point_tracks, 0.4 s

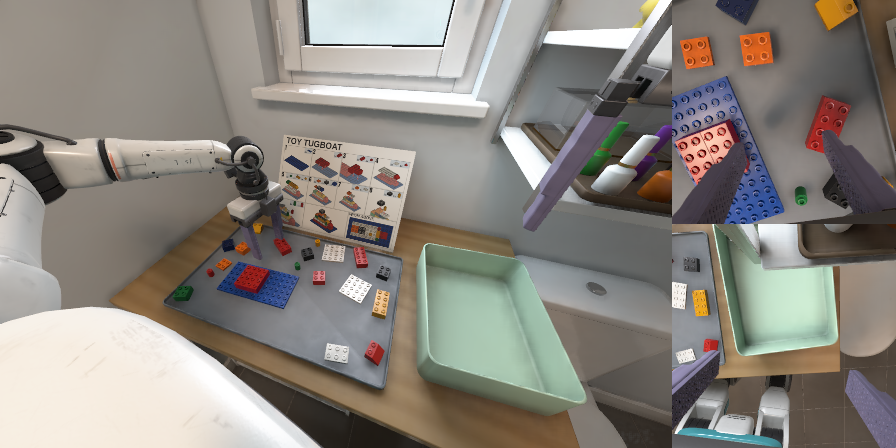R 281 15 223, 0 77 64, 85 34 -40, 128. L -187 56 624, 0 77 64, 48 -56 67, 77. Base. Head 31 40. Camera 514, 0 -77 -64
0: (768.0, 105.2, 0.145)
1: (528.6, 214.5, 0.252)
2: (734.3, 269.6, 0.193)
10: (258.4, 208.3, 0.547)
11: (279.1, 233.0, 0.656)
12: (255.0, 254.7, 0.591)
base: (0.000, 0.000, 0.000)
head: (0.549, 0.699)

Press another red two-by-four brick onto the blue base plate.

0: (767.7, 105.4, 0.146)
1: (528.6, 214.6, 0.252)
2: (734.1, 269.7, 0.193)
10: (265.6, 202.6, 0.567)
11: (275.8, 225.9, 0.682)
12: (271.6, 249.4, 0.607)
